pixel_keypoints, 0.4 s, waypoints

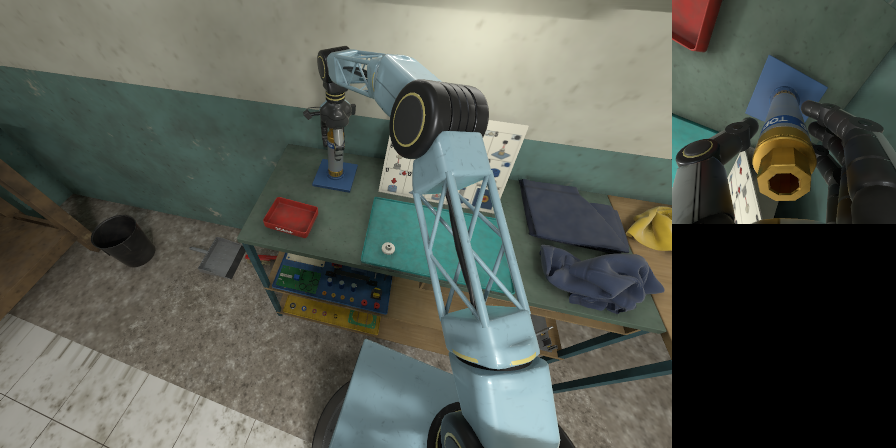R -2 -278 1002, 0 60 80, -18 -79 59, 68, tips 0 -47 176, 30 31 178, 0 44 178, -30 31 178. Camera 792, 0 -59 -81

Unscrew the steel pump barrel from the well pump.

R498337502493391508504374495t500500500i500500500m500500500r500499500
